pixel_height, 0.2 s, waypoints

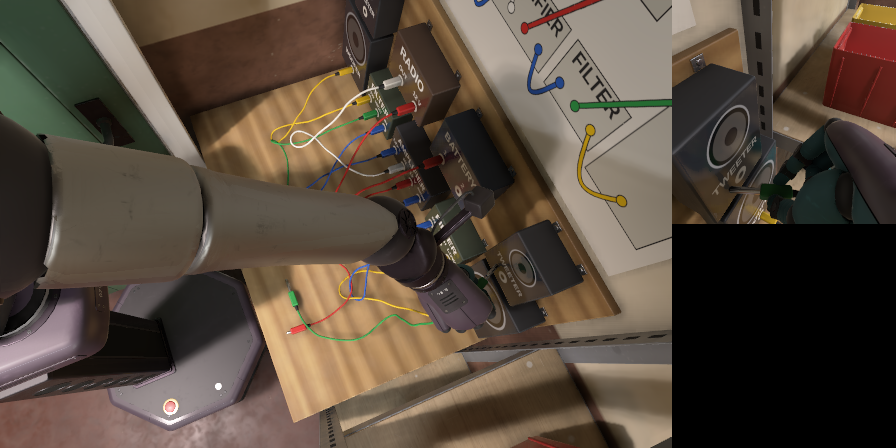R 229 607 98, 47 84 28, 49 1 -87, 1, tips 14 35 124, 16 58 126, 7 45 63, -10 43 56, -22 42 51. Base. Camera 892, 4 95 30, 100 -4 0

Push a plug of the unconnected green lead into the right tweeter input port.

R477288285500500500499t509521492i503479491m500500500r500500500l500500500 B500500500
